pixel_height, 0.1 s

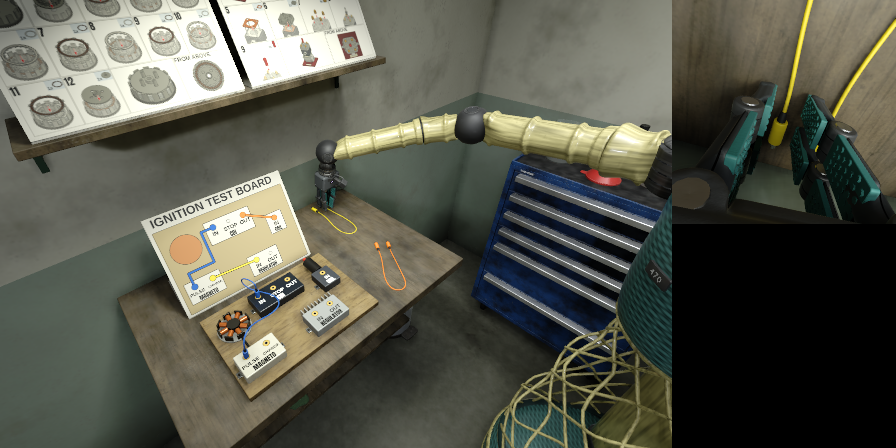R -67 773 1147, -9 99 9, -73 0 -68, 25. Camera 803, -2 61 79, 100 3 0

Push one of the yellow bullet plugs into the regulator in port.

R325204023500500500499
